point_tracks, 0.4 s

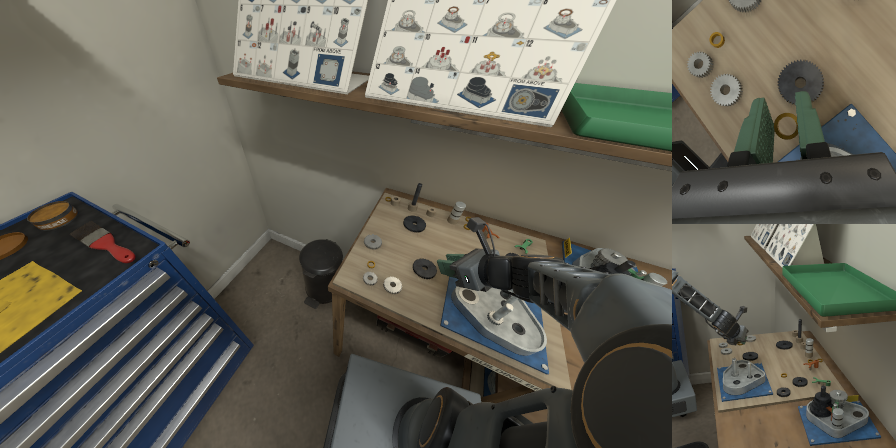R 286 102 570, -37 5 93, 85 -37 36, 23. Base. Camera 1408, 0 -69 -72
0: (496.2, 270.2, 0.459)
1: (441.4, 267.1, 0.562)
2: (452.9, 259.6, 0.578)
base: (0.000, 0.000, 0.000)

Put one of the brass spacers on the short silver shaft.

0: (557.2, 292.1, 0.396)
1: (486.3, 281.7, 0.504)
2: (491.7, 277.5, 0.511)
